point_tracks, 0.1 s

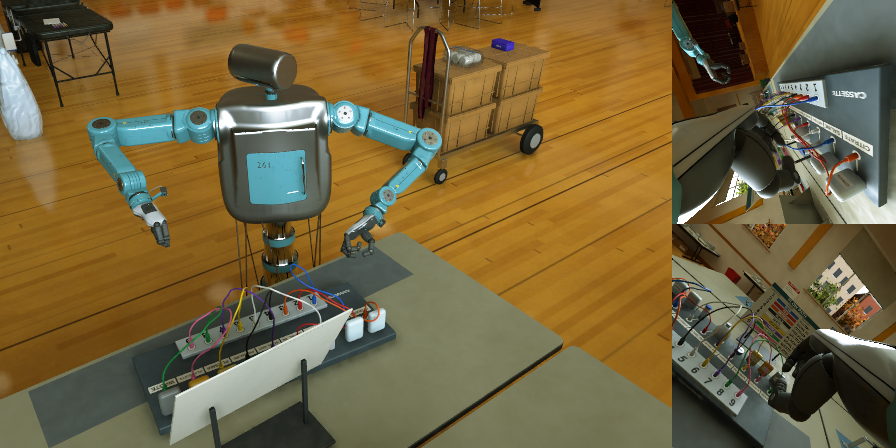R -489 69 1674, 21 95 23, 52 9 -85, 6, tips 18 32 106, 18 62 108, 6 44 74. L 75 106 1823, 13 90 -41, 99 -8 14, 9, tips 17 -30 106, 18 -65 108, 6 -44 74. Base. Camera 1244, 0 -85 -53
0: (151.9, 207.0, 1.646)
1: (162.6, 246.6, 1.685)
2: (165.1, 247.7, 1.663)
3: (0.018, 0.032, 0.106)
4: (0.018, 0.062, 0.108)
5: (0.006, 0.044, 0.074)
10: (353.4, 222.5, 1.873)
11: (363.6, 256.8, 1.825)
12: (354.5, 257.6, 1.821)
13: (0.017, -0.030, 0.106)
14: (0.018, -0.065, 0.108)
15: (0.006, -0.044, 0.074)
base: (0.000, 0.000, 0.000)

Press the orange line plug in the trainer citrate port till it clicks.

0: (150.7, 200.2, 1.635)
1: (161.0, 240.0, 1.677)
2: (164.4, 241.5, 1.647)
3: (0.017, 0.023, 0.106)
4: (0.017, 0.070, 0.107)
5: (0.006, 0.044, 0.075)
10: (353.2, 217.5, 1.857)
11: (364.2, 252.0, 1.811)
12: (354.9, 252.9, 1.807)
13: (0.017, -0.031, 0.106)
14: (0.018, -0.064, 0.108)
